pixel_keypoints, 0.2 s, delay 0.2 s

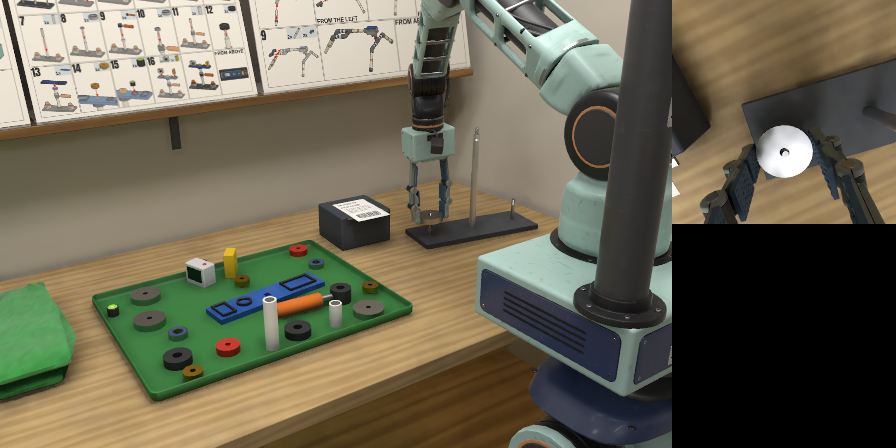R 201 -29 1433, 8 92 39, 93 -20 30, 53. Base. Camera 568, -2 -93 -36

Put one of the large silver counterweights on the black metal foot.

R593402503579485502605478501 B500500500
